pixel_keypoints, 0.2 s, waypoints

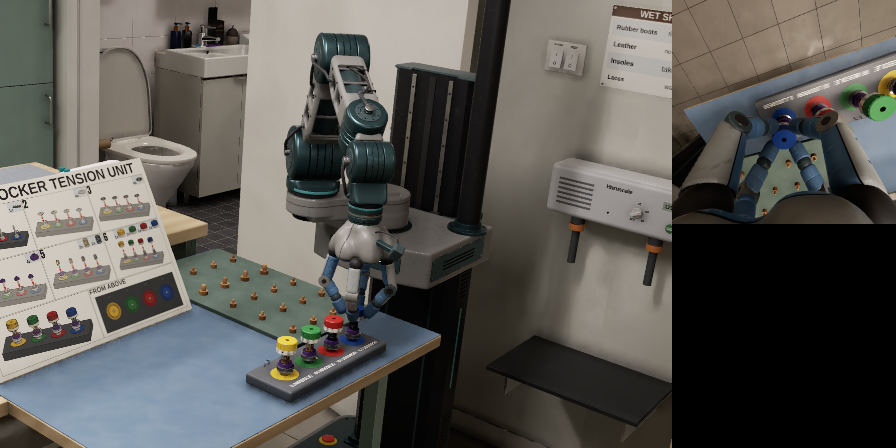R 34 144 1641, -9 95 31, -98 -14 16, 27, tips 0 -23 157, 23 0 158, 0 23 157, -23 0 158. Base. Camera 722, 9 -95 -31

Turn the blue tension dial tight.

R525525500526626496511617503t500506498i490500496m500493497r509500496 B500500500
